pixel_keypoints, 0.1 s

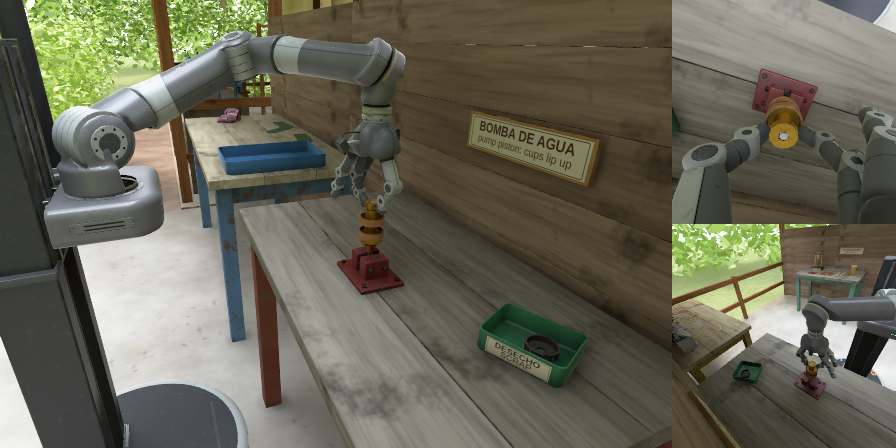R 81 -52 929, -1 92 40, -59 -33 74, 33, tips 0 -30 176, 30 99 175, 0 27 178, -30 99 175. Camera 1334, 1 -92 -40

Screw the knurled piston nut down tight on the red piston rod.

R538384499547467507523459492t500498500i500500500m500502500r500500500
